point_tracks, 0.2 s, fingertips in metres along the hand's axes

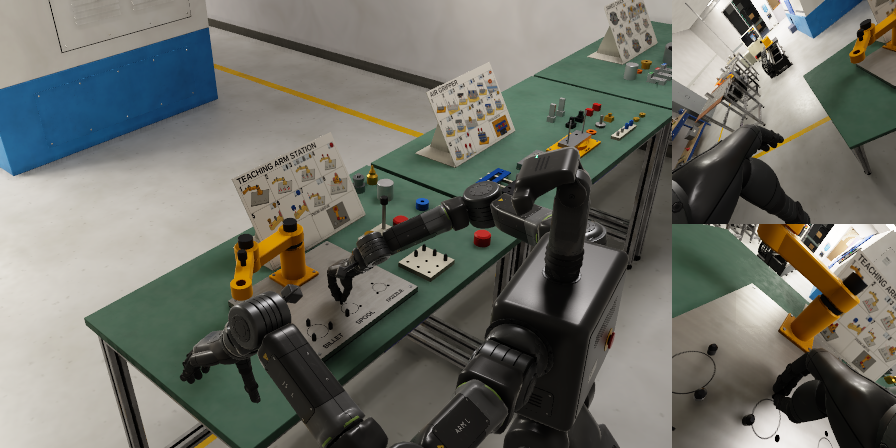R 15 198 1909, 3 84 54, -73 -35 59, 1, tips 15 39 124, 24 53 125, 6 58 125, -10 43 56, -22 42 51. L -183 269 1182, 3 85 53, 83 28 -49, 96, tips 15 12 123, 21 -106 124, 4 -106 125, -13 -107 122, -28 -104 102. Base. Camera 1234, -3 -85 -53
0: (339.1, 259.5, 1.845)
1: (343.3, 296.9, 1.902)
2: (337.5, 293.7, 1.915)
3 thumb: (0.015, 0.039, 0.124)
4 index: (0.024, 0.053, 0.125)
5 middle: (0.006, 0.058, 0.125)
6 ring: (-0.010, 0.043, 0.056)
7 little: (-0.022, 0.042, 0.051)
10: (218.5, 327.2, 1.118)
11: (253.3, 394.9, 1.154)
12: (201.8, 368.4, 1.211)
13 thumb: (0.015, 0.012, 0.123)
14 index: (0.021, -0.106, 0.124)
15 middle: (0.004, -0.106, 0.125)
16 ring: (-0.013, -0.107, 0.122)
17 little: (-0.028, -0.104, 0.102)
base: (0.000, 0.000, 0.000)

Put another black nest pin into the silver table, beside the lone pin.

0: (339.1, 261.7, 1.848)
1: (343.1, 298.8, 1.906)
2: (337.8, 295.8, 1.918)
3 thumb: (0.015, 0.053, 0.119)
4 index: (0.023, 0.048, 0.123)
5 middle: (0.006, 0.048, 0.120)
7 little: (-0.021, 0.042, 0.051)
10: (218.5, 327.1, 1.119)
11: (253.3, 394.8, 1.154)
12: (201.7, 368.4, 1.211)
